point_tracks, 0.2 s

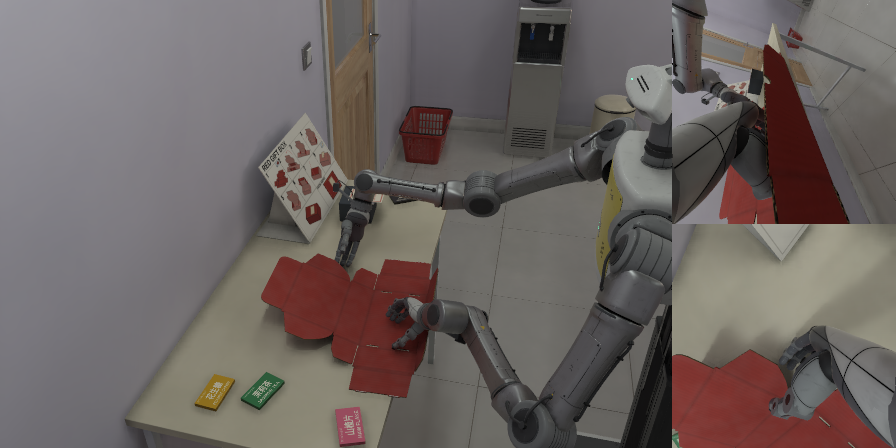R 14 93 1929, -28 81 -52, -8 52 85, 54, tips 13 16 134, 25 86 135, 6 86 135, -11 87 131. L 163 286 1728, -56 63 54, -5 62 -78, 80, tips 11 -3 133, 24 -99 135, 6 -99 135, -11 -99 131. Base. Camera 2064, -5 -83 -55
0: (350.5, 221.7, 1.991)
1: (340.9, 248.3, 1.897)
2: (338.8, 260.4, 1.960)
3: (0.013, 0.016, 0.134)
4: (0.025, 0.086, 0.135)
5: (0.006, 0.086, 0.135)
6: (-0.011, 0.087, 0.131)
10: (425.1, 305.3, 1.663)
11: (396.8, 345.1, 1.689)
12: (396.0, 316.9, 1.767)
13: (0.011, -0.003, 0.133)
14: (0.024, -0.099, 0.135)
15: (0.006, -0.099, 0.135)
16: (-0.011, -0.099, 0.131)
base: (0.000, 0.000, 0.000)

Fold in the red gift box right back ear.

0: (349.7, 223.9, 1.989)
1: (340.0, 250.6, 1.895)
2: (338.0, 262.5, 1.958)
3: (0.013, 0.017, 0.133)
10: (424.3, 309.0, 1.669)
11: (396.8, 349.0, 1.695)
12: (395.9, 321.0, 1.772)
13: (0.011, -0.004, 0.134)
14: (0.029, -0.099, 0.135)
15: (0.007, -0.098, 0.136)
